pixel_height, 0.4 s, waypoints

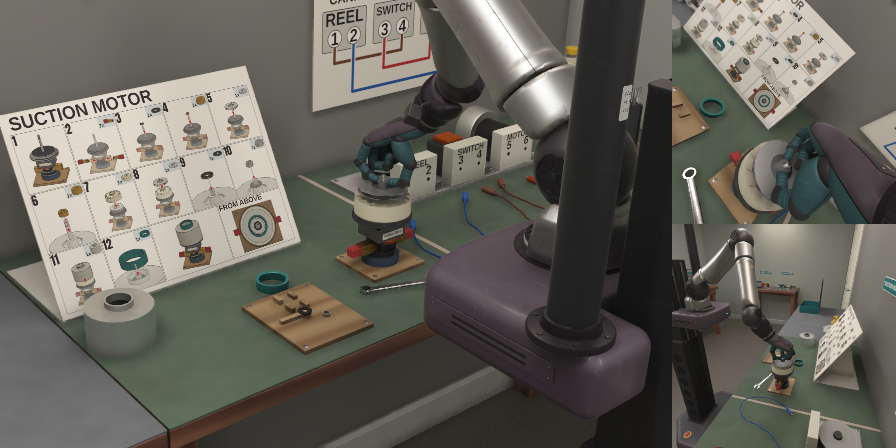R 91 668 1567, -3 100 0, -85 -2 53, 6, tips 17 31 107, 18 61 108, 6 43 68, -10 41 60, -22 41 54. Base. Camera 808, 1 43 90, 100 -2 0

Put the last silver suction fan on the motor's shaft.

R382186140501500500508t499494500i499505500m500500500r500499501l501500501 B500500500
